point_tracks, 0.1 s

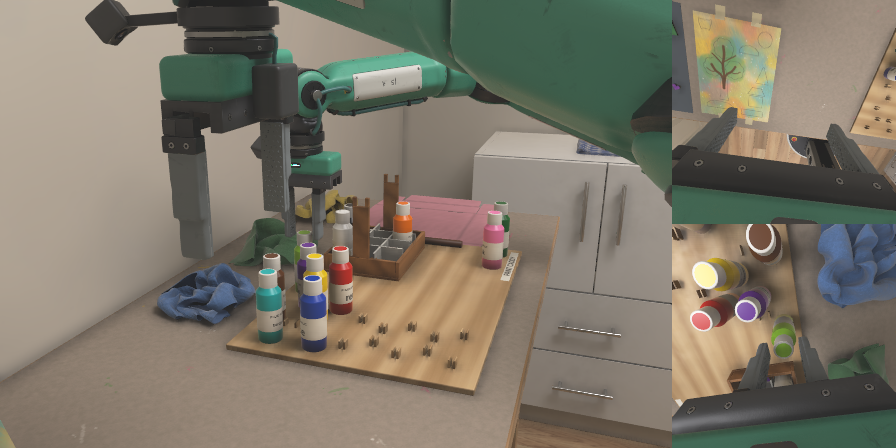R -49 9 1015, 2 95 30, -93 -10 36, 36. L -72 -6 501, 1 95 30, 37 -28 89, 110. Base. Camera 1242, -1 -95 -30
0: (300.6, 151.9, 0.979)
1: (319.6, 230.5, 1.006)
2: (286.7, 226.9, 1.025)
10: (230.0, 52.4, 0.465)
11: (277.7, 194.3, 0.559)
12: (191.8, 241.7, 0.443)
base: (0.000, 0.000, 0.000)

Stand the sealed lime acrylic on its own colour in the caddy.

0: (300.8, 157.2, 0.982)
1: (319.7, 235.6, 1.008)
2: (286.8, 231.8, 1.027)
10: (230.7, 52.1, 0.465)
11: (278.1, 194.2, 0.559)
12: (192.2, 241.3, 0.444)
